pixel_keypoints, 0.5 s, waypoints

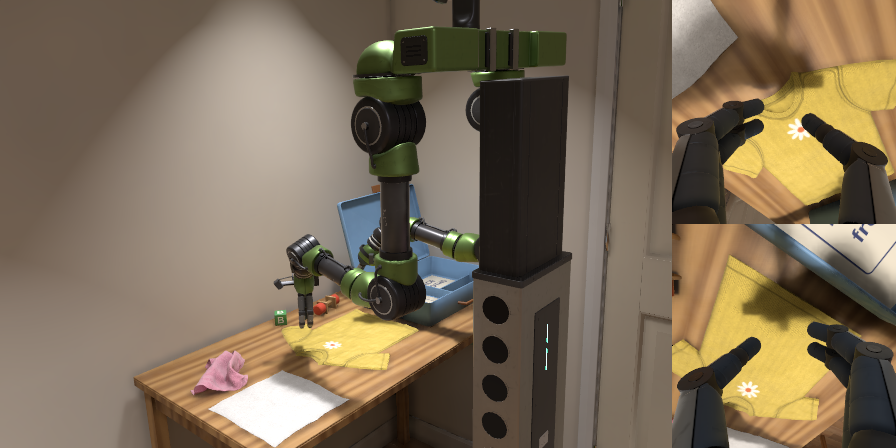R 119 211 1907, 3 96 27, 99 1 -15, 47, tips 0 -33 146, 12 32 147, -12 32 147. L -89 273 1697, 2 97 25, -12 -24 96, 38, tips 0 27 144, 12 -28 145, -12 -28 145. Base. Camera 782, -5 -97 -24

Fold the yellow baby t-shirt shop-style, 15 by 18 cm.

R524565539517614539534617533t500500500i500500500m500500500 L457605541457656540463668539t500505501i500498501m500498501
